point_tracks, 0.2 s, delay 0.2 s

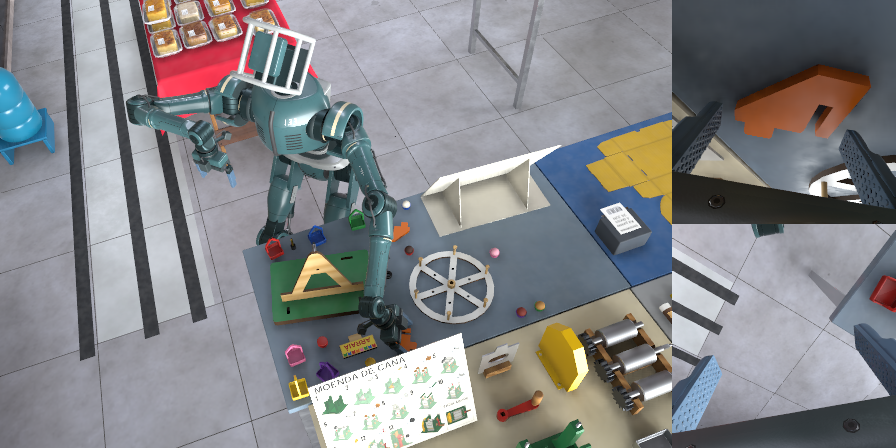R -394 -153 1894, 9 60 79, 89 30 -33, 110. L 220 352 1743, 57 54 62, 12 -80 59, 97. Base. Camera 1631, -9 -60 -79
0: (207.7, 152.2, 1.799)
1: (201.6, 172.1, 1.915)
2: (233.5, 182.8, 1.872)
10: (386.4, 320.0, 1.669)
11: (407.3, 319.9, 1.777)
12: (405.4, 354.8, 1.708)
base: (0.000, 0.000, 0.000)

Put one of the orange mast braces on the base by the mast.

10: (387.0, 320.3, 1.671)
11: (407.5, 326.0, 1.767)
12: (406.2, 349.0, 1.722)
